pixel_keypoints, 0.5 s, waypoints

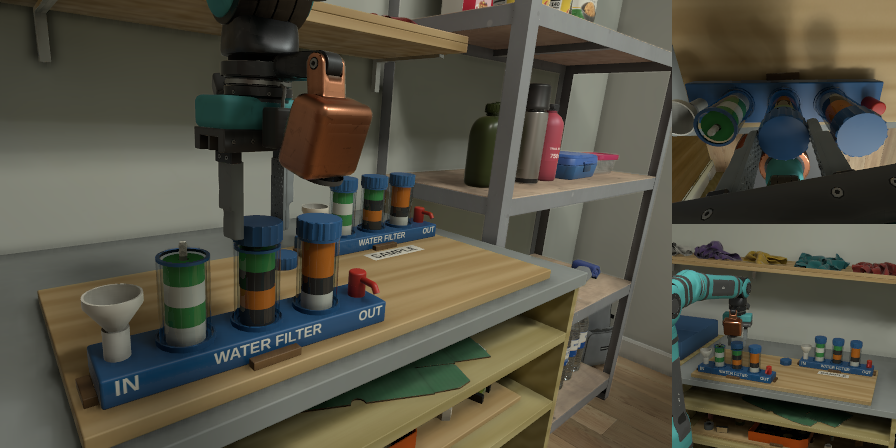R -79 -2 448, -5 97 25, 66 -15 74, 49. Camera 267, 5 -97 -25

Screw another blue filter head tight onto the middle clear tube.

R421315499404513467436484531
